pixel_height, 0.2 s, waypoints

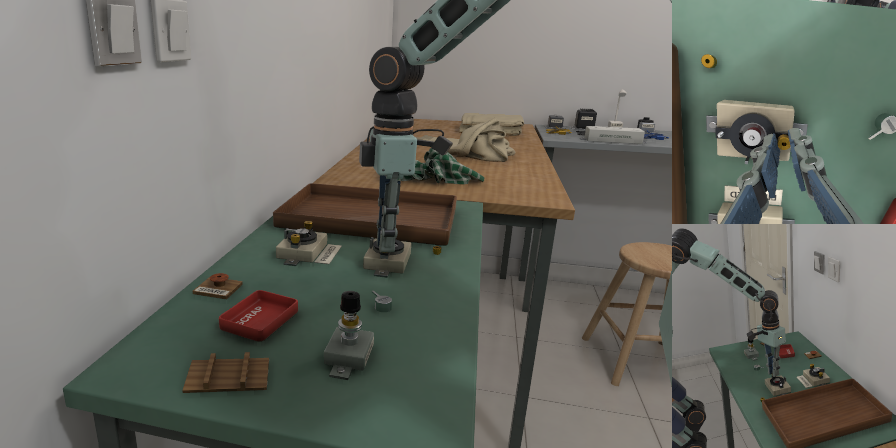R 90 327 847, -2 100 0, 9 0 -100, 15. Camera 388, 0 34 94, 100 -1 0

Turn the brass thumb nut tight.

R386237060498555498494
